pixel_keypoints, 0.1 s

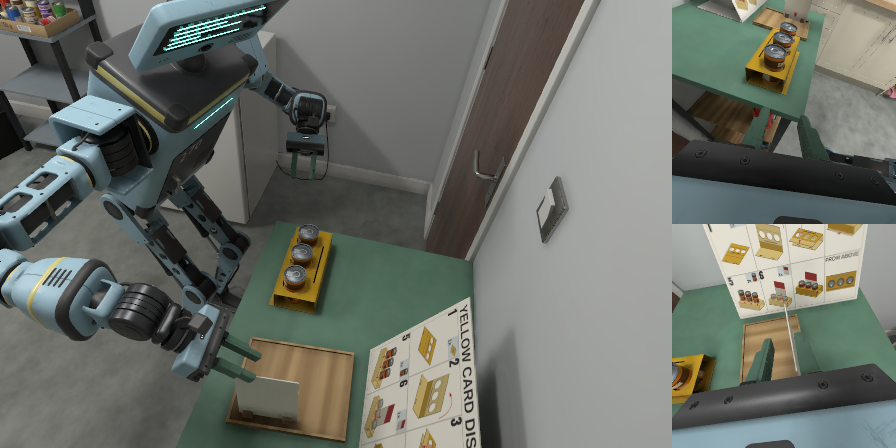R -150 249 747, 77 53 36, -12 68 -73, 29. L -97 -141 1231, -9 97 -21, -99 -10 -2, 40. Base. Camera 1723, 8 -70 -71

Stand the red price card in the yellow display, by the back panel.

R357684513420707512412746513 L470369500 B500500500
